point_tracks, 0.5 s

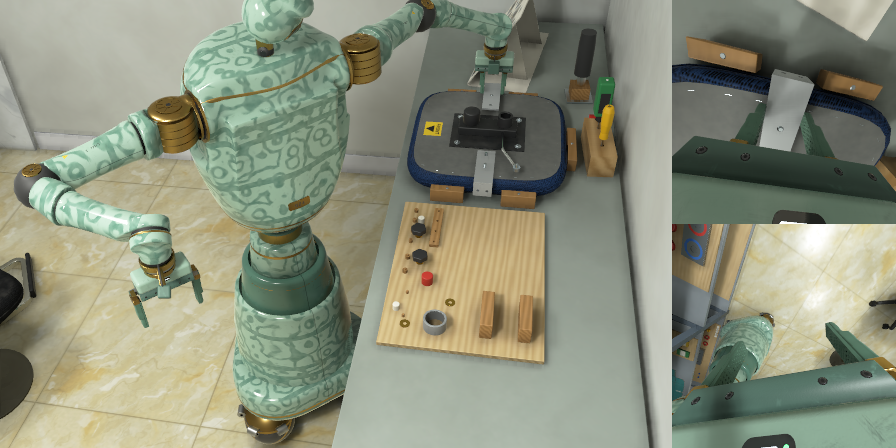R -340 175 1597, 6 75 66, -86 38 -35, 110. L 480 -414 2370, 7 75 66, 98 8 -19, 49. Base. Camera 1367, -6 -75 -66
0: (158.8, 266.5, 1.518)
1: (199.8, 294.7, 1.620)
2: (141.2, 320.7, 1.575)
10: (494.1, 53.2, 2.291)
11: (502.9, 88.7, 2.363)
12: (479.9, 87.5, 2.377)
base: (0.000, 0.000, 0.000)

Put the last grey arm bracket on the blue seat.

0: (158.6, 266.8, 1.517)
1: (199.6, 295.0, 1.620)
2: (141.1, 321.0, 1.575)
10: (493.6, 56.5, 2.298)
11: (500.8, 91.6, 2.371)
12: (481.2, 90.7, 2.383)
